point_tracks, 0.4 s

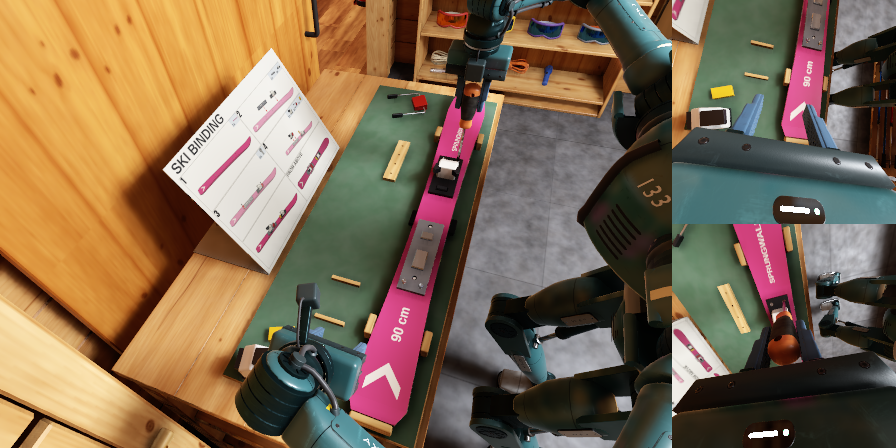R 277 -250 868, 8 62 78, 93 25 -29, 33. L 4 172 606, 30 5 95, 92 26 -30, 56. Base. Camera 745, -7 -63 -77
0: (479.9, 47.0, 0.775)
1: (455.8, 100.0, 0.876)
2: (481.9, 104.2, 0.861)
10: (307.4, 365.4, 0.491)
11: (362.1, 351.7, 0.594)
12: (313.7, 333.3, 0.617)
base: (0.000, 0.000, 0.000)

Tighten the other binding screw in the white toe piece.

0: (480.4, 44.5, 0.771)
1: (464.2, 100.5, 0.865)
2: (474.0, 99.6, 0.864)
10: (307.2, 365.0, 0.492)
11: (361.9, 351.4, 0.595)
12: (313.5, 333.1, 0.617)
